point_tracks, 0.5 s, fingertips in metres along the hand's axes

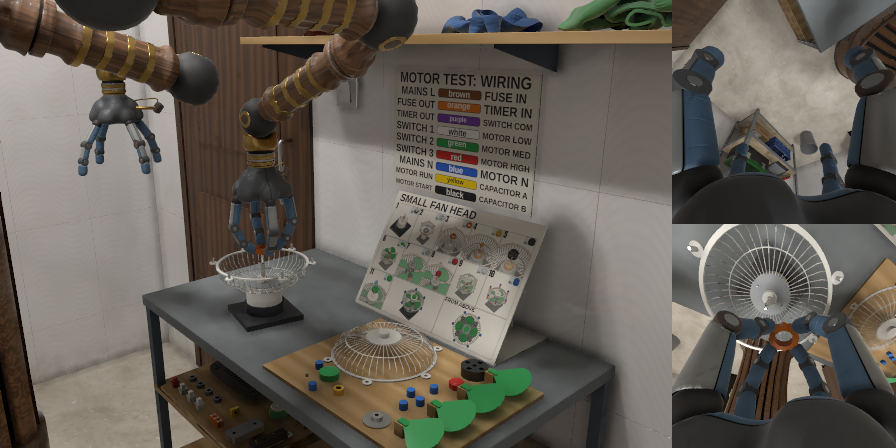R -159 46 1400, 1 96 28, 39 25 -89, 41, tips 0 -31 178, 30 0 178, 0 30 178, -29 0 178. L -570 -162 1662, 1 96 28, 77 17 -62, 195, tips 0 110 179, 110 0 179, 0 -110 179, -110 0 179. Base. Camera 634, -1 -96 -28
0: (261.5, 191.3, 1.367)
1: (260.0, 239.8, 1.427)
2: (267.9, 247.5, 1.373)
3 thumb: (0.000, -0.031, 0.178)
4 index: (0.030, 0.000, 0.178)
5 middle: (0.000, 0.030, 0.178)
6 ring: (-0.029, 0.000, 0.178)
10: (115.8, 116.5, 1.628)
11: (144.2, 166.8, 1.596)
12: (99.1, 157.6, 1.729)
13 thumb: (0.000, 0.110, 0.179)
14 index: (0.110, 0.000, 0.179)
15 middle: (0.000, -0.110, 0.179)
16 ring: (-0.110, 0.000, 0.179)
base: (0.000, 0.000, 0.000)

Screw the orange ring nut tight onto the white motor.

0: (258.2, 189.7, 1.409)
1: (257.3, 237.6, 1.464)
2: (264.0, 243.1, 1.423)
3 thumb: (0.000, -0.020, 0.173)
4 index: (0.014, 0.000, 0.171)
5 middle: (0.000, 0.013, 0.171)
6 ring: (-0.014, 0.001, 0.171)
10: (115.7, 116.4, 1.628)
11: (144.2, 166.6, 1.596)
12: (99.0, 157.4, 1.729)
base: (0.000, 0.000, 0.001)
